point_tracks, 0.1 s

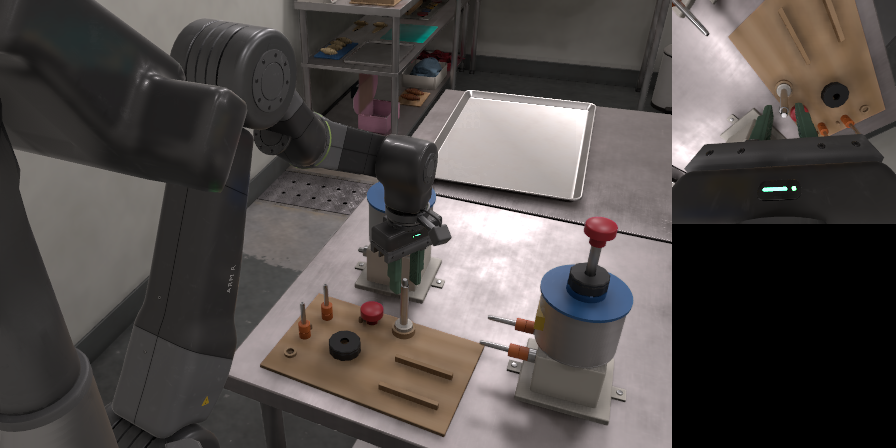R 117 96 1062, 4 84 55, -84 32 -44, 32. Base. Camera 791, -4 -83 -55
0: (406.2, 220.4, 0.996)
1: (416.3, 274.4, 1.073)
2: (392.1, 285.5, 1.050)
base: (0.000, 0.000, 0.000)

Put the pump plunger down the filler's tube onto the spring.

0: (405.7, 231.8, 1.008)
1: (415.7, 284.4, 1.085)
2: (391.8, 295.6, 1.062)
